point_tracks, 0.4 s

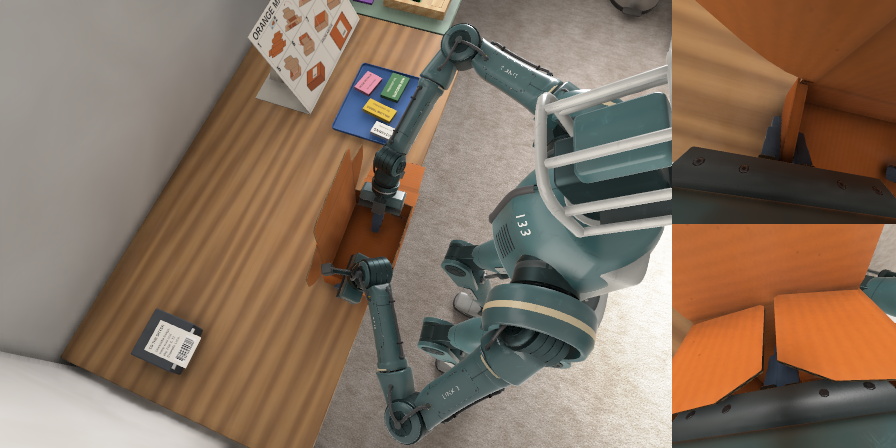R 108 8 1250, -11 77 63, 94 28 -17, 0. L 13 152 1184, -34 23 91, 34 -87 35, 10. Base. Camera 1171, -6 -40 -91
0: (382.9, 189.9, 1.174)
1: (371.4, 224.9, 1.252)
2: (378.5, 227.0, 1.248)
10: (358.2, 276.3, 1.075)
11: (341.9, 277.0, 1.189)
12: (337.9, 287.6, 1.179)
base: (0.000, 0.000, 0.000)

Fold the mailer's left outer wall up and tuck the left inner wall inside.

0: (383.1, 190.1, 1.177)
1: (371.7, 225.4, 1.253)
2: (378.9, 227.5, 1.250)
10: (357.3, 277.5, 1.086)
11: (341.1, 278.4, 1.200)
12: (337.4, 288.5, 1.190)
